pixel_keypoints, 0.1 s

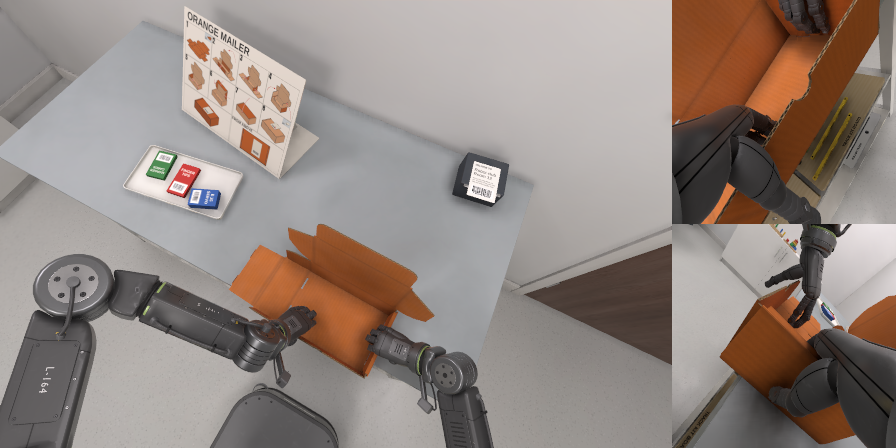R 97 296 775, -21 29 94, -88 -48 -4, 4, tips 13 33 103, 18 49 106, 3 49 105, -10 50 101, -24 51 92. L -94 265 785, -16 48 86, -75 52 -42, 81, tips 13 10 103, 18 -89 104, 3 -93 105, -11 -90 102, -24 -88 86. Base. Camera 851, 2 -39 -92

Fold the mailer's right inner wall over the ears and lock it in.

R559692524541686520535681519t502514495i499489496m500497499r500499500l501499500 L464644515443683508475643512t500500500i500500500m499495500l500500500 B500500500
